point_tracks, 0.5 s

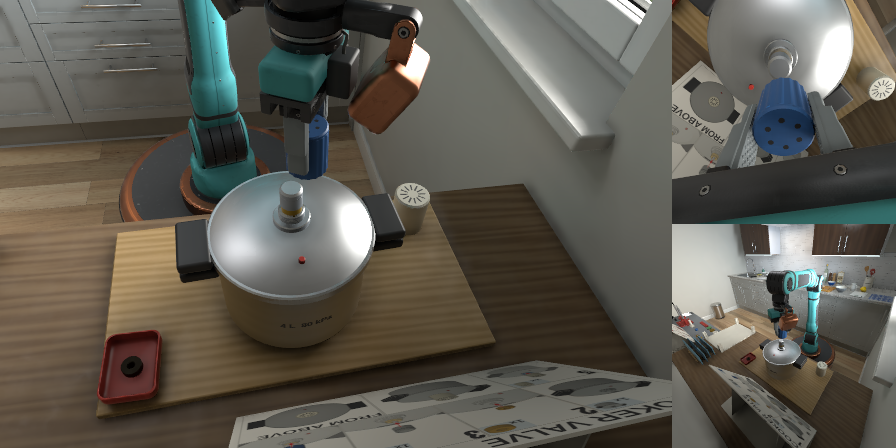R -31 -82 496, -4 66 75, 30 -71 64, 44. Camera 614, 6 -66 -75
0: (306.0, 37.5, 0.406)
1: (295.6, 164.5, 0.476)
2: (316.2, 128.0, 0.517)

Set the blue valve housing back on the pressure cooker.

0: (287.0, 38.2, 0.412)
1: (279.1, 159.9, 0.485)
2: (299.8, 130.1, 0.520)
